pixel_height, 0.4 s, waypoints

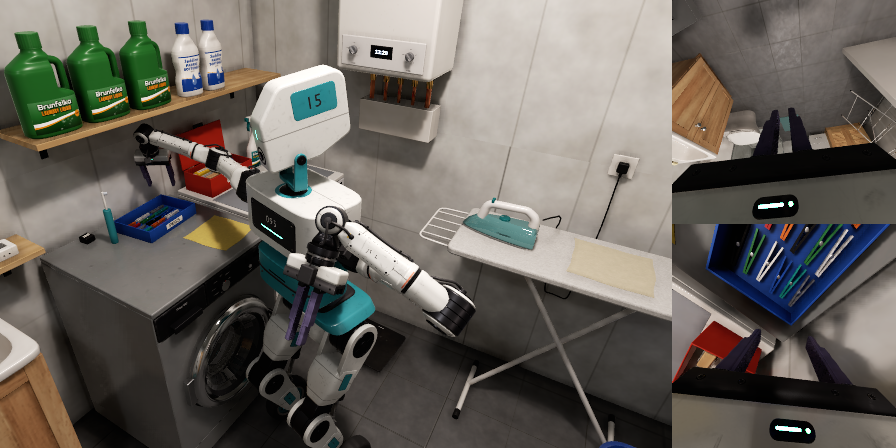R -710 832 1719, -2 94 34, -100 1 -9, 84. L -63 693 702, -27 86 -43, 84 0 -54, 18. Base. Camera 939, 2 51 86, 100 -3 0

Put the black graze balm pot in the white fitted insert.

R129194105497452500500 L295335246 B500500500
